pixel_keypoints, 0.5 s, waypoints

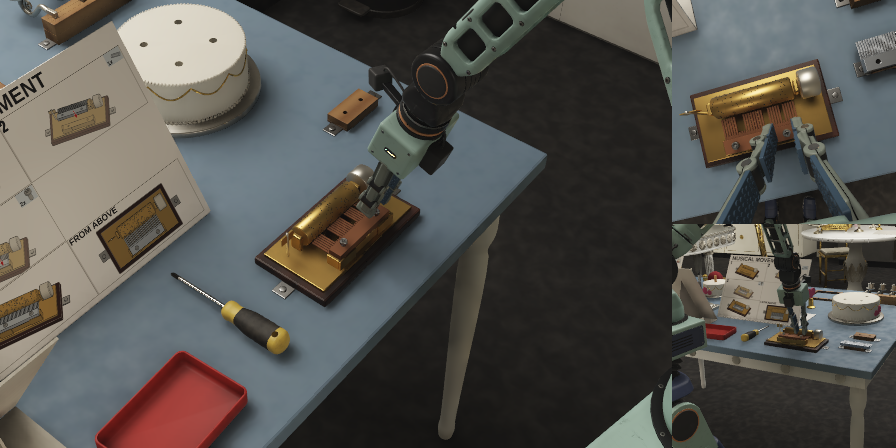R 55 -37 1405, -26 50 83, 62 -56 54, 22. Base. Camera 1859, 1 -68 -73

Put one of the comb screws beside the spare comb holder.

R568395508530480507548454507 B500500500
